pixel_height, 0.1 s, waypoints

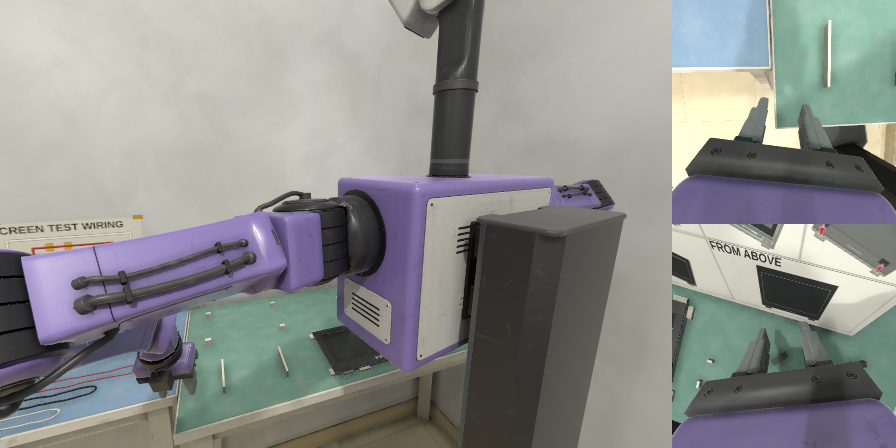R 378 480 1044, -36 87 33, 67 0 74, 44. L -323 463 550, -8 90 42, 98 0 18, 44. Base. Camera 538, 0 21 98, 100 -1 0

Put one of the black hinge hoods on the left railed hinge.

R440296053498476498500 L177386075499499500500 B500500501
